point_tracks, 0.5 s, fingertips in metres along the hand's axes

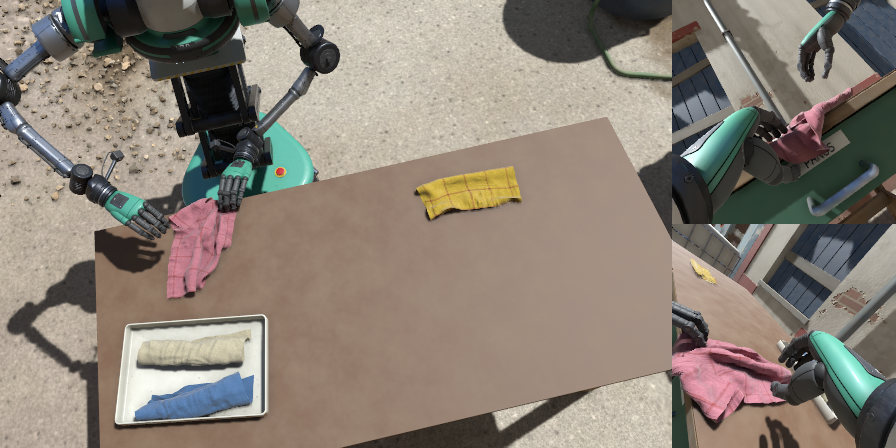R -456 3 1419, 53 58 61, 68 13 -72, 32, tips 15 24 124, 21 71 125, 4 70 125, -13 71 121, -28 73 109. L -307 -54 1557, -10 99 8, 13 -6 99, 56, tips 15 -11 125, 21 -82 125, 4 -82 125, -13 -83 121, -27 -85 109. Base. Camera 2154, -7 -42 -91
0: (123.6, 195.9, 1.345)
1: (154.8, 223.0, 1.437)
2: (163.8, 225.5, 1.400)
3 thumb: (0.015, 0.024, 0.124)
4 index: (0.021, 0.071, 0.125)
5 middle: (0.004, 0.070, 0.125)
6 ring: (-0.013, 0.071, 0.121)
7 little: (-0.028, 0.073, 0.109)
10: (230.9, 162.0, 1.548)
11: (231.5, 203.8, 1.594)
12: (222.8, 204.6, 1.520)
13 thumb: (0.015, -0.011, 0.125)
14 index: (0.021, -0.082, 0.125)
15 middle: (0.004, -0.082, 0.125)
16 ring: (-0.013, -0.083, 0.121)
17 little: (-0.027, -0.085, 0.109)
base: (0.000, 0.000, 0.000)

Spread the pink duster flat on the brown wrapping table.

0: (123.7, 195.7, 1.345)
1: (154.8, 222.8, 1.437)
2: (163.9, 225.4, 1.400)
3 thumb: (0.015, 0.024, 0.125)
5 middle: (0.004, 0.071, 0.125)
10: (229.9, 159.9, 1.547)
11: (229.6, 201.8, 1.585)
12: (222.9, 202.4, 1.527)
13 thumb: (0.015, -0.019, 0.125)
14 index: (0.021, -0.072, 0.125)
15 middle: (0.004, -0.072, 0.125)
16 ring: (-0.013, -0.073, 0.121)
17 little: (-0.027, -0.075, 0.109)
